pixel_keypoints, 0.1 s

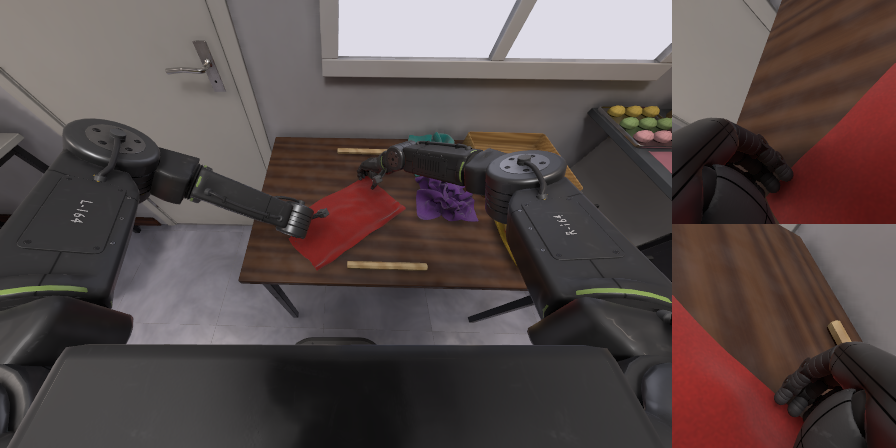R 109 -146 781, 0 53 85, -61 -67 42, 44, tips 12 12 104, 18 68 105, 3 68 105, -10 68 102, -23 69 92. L -135 12 683, 0 53 85, 58 69 -43, 44, tips 13 -11 105, 18 -68 105, 3 -68 105, -11 -68 102, -23 -70 92. Base. Head 0 58. Camera 1362, 0 -53 -85

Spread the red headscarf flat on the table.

R535397503537446500523428505t500499500i500500500m500500500r500500500l500500500 L447470504461517500449492506t500500500i500500500m500501500r500499500 B500500500 E500500
